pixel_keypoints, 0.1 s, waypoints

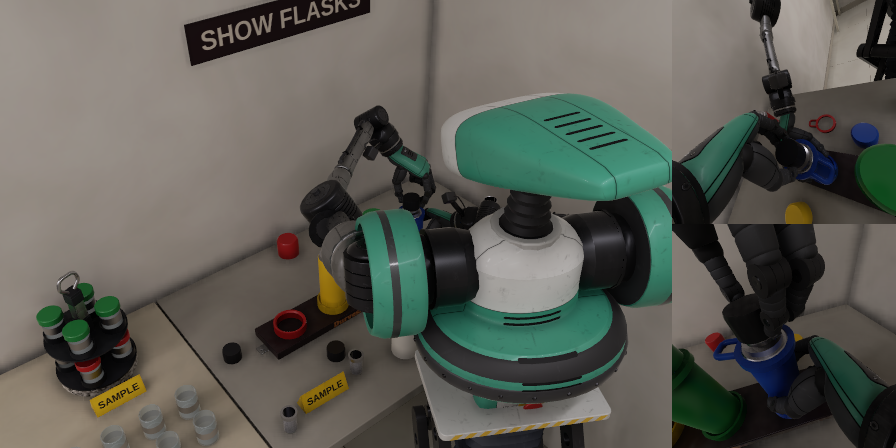R 189 38 1648, -69 63 36, -13 -59 79, 52, tips 15 12 125, 25 78 126, 7 80 125, -10 43 56, -22 41 51. L 186 -60 1576, 4 80 59, -97 -12 22, 32, tips 14 -21 124, 23 -71 126, 6 -65 125, -10 -40 59, -21 -39 54. Base. Camera 1116, -3 -80 -60

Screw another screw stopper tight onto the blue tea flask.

R609476501576531504571511497t503536491i497483496m499484496r500500500l501499501 L577398500568460499583464500t503478494i498515496m500509497r500499499l500499499 B499500500
